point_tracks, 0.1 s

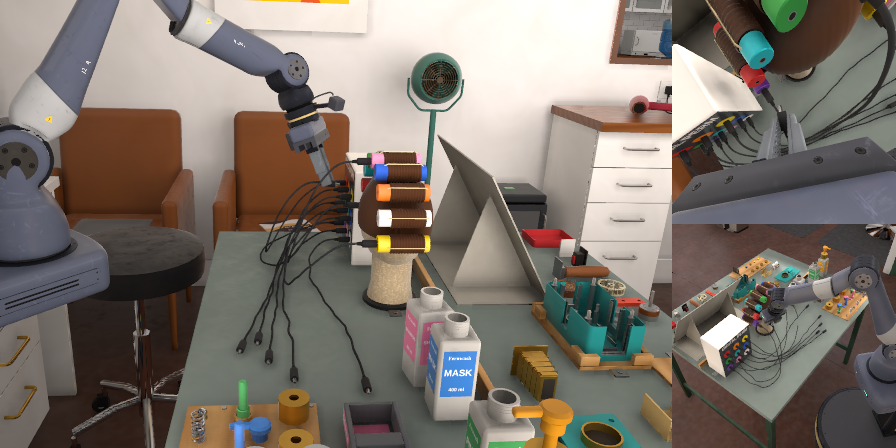R -20 -93 1271, 35 91 22, -21 30 -93, 12. Base. Camera 545, 4 -95 -32
0: (304.6, 121.9, 1.245)
1: (327.2, 175.8, 1.286)
2: (323.6, 179.4, 1.256)
base: (0.000, 0.000, 0.000)

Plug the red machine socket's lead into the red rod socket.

0: (312.5, 123.9, 1.243)
1: (334.4, 177.4, 1.286)
2: (333.7, 179.8, 1.267)
